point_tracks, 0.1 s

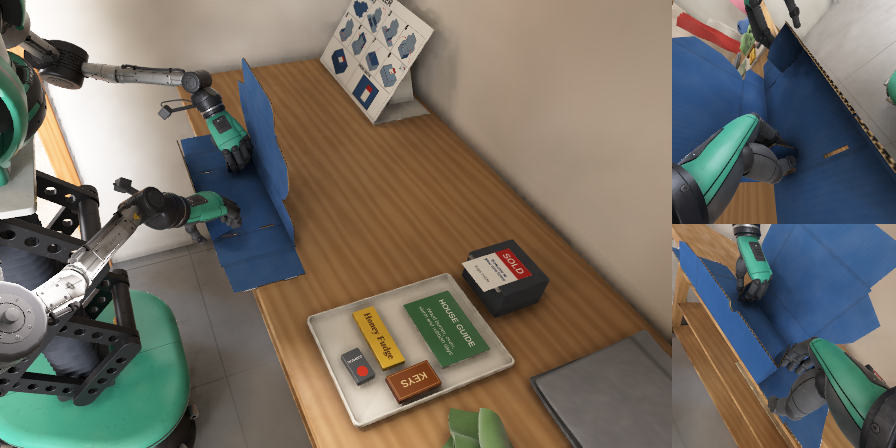R -256 11 1066, 10 59 80, 62 -66 41, 50, tips 15 14 124, 20 79 125, 4 79 125, -12 80 122, -27 82 109. L -255 -145 1280, 15 64 76, -54 -59 60, 0, tips 18 -38 123, 19 -50 125, 4 -49 124, -12 -48 121, -27 -48 109. Base. Camera 1573, 5 -72 -69
0: (194.7, 191.4, 0.970)
1: (200.9, 239.3, 1.051)
2: (224.9, 217.1, 1.080)
3: (0.015, 0.014, 0.124)
4: (0.020, 0.079, 0.125)
5: (0.004, 0.079, 0.125)
6: (-0.012, 0.080, 0.122)
7: (-0.027, 0.082, 0.109)
10: (218.4, 128.5, 1.189)
11: (232.2, 163.3, 1.286)
12: (235.5, 167.5, 1.274)
13: (0.018, -0.038, 0.123)
14: (0.019, -0.050, 0.125)
15: (0.004, -0.049, 0.124)
16: (-0.012, -0.048, 0.121)
17: (-0.027, -0.048, 0.109)
base: (0.000, 0.000, 0.000)

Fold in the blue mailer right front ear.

0: (193.7, 186.2, 0.982)
1: (199.3, 234.9, 1.061)
2: (219.9, 211.0, 1.096)
4: (0.021, 0.080, 0.125)
5: (0.004, 0.080, 0.125)
10: (219.1, 135.2, 1.204)
11: (231.7, 169.1, 1.301)
12: (235.0, 173.3, 1.290)
13: (0.018, -0.059, 0.115)
14: (0.020, -0.040, 0.121)
15: (0.004, -0.046, 0.122)
16: (-0.012, -0.048, 0.120)
